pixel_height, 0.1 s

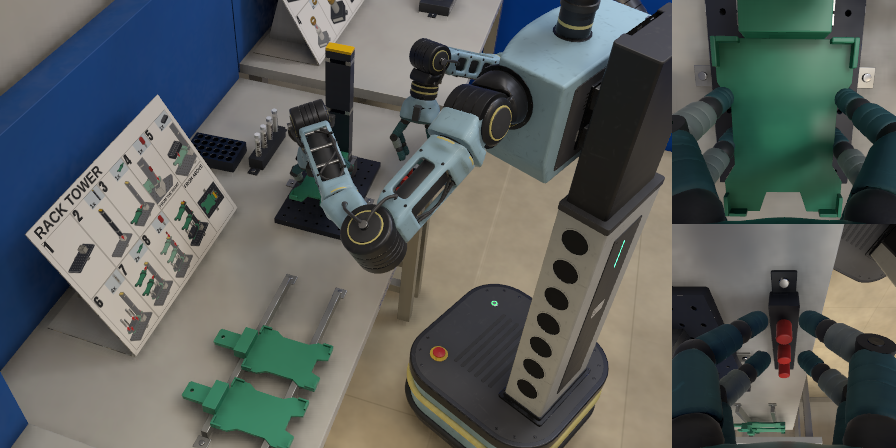R 177 1053 1298, -12 94 -32, 94 0 -34, 22, tips 19 -19 131, 19 19 131, -19 19 131, -19 -19 131. L -21 1049 1206, 11 94 31, 94 1 -34, 72, tips 18 44 131, 19 -44 131, -19 -42 131, -19 41 131. Base. Camera 1117, 0 70 71, 100 0 0

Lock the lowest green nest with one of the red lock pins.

R411154062500500500501t500500500i500500500m500500500r500500500 L323178069500500500485t500482499i500530496m500526496r500475497 B500500500
